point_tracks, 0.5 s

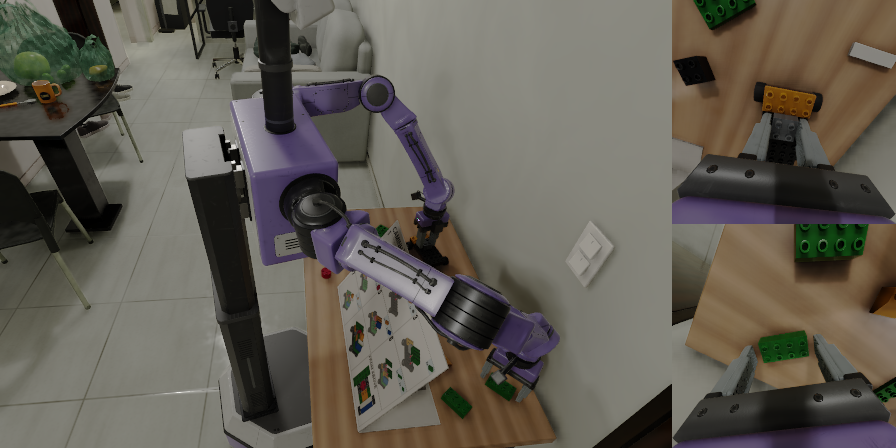R 407 388 953, -3 75 66, -76 -45 47, 80. L 297 58 1287, -3 75 66, 94 -19 27, 36. Base. Camera 934, 3 -75 -66
0: (518.7, 356.1, 0.873)
1: (522.0, 395.4, 0.929)
2: (482.7, 369.3, 0.976)
10: (432.1, 212.8, 1.208)
11: (432.5, 239.0, 1.294)
12: (417.5, 242.5, 1.279)
base: (0.000, 0.000, 0.000)

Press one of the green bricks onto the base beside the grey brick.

0: (517.5, 358.1, 0.879)
1: (514.7, 393.1, 0.941)
2: (487.6, 374.6, 0.975)
10: (427.8, 206.6, 1.191)
11: (429.9, 234.3, 1.275)
12: (411.8, 236.3, 1.266)
base: (0.000, 0.000, 0.001)
